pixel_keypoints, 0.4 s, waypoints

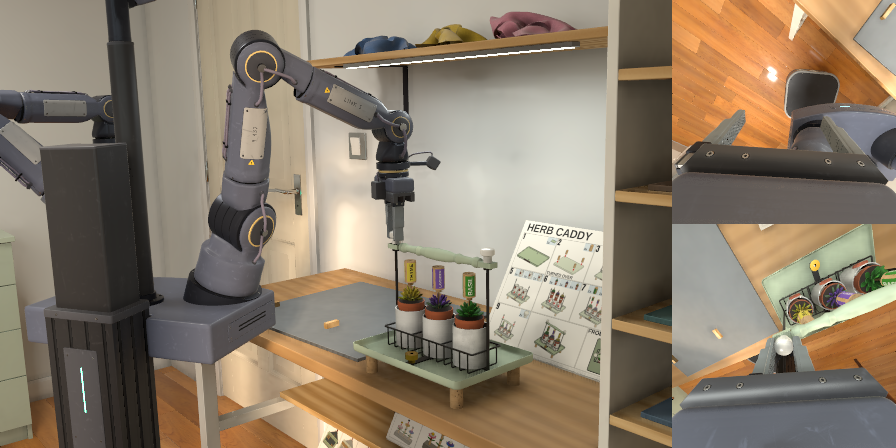R 124 20 1540, 4 98 17, 30 15 -94, 24. L -564 -64 1849, 4 99 17, 92 3 -39, 110. Base. Camera 564, -4 -99 -17

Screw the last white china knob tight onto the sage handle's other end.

R556427501561511492556514508 L273390500298462500257460500
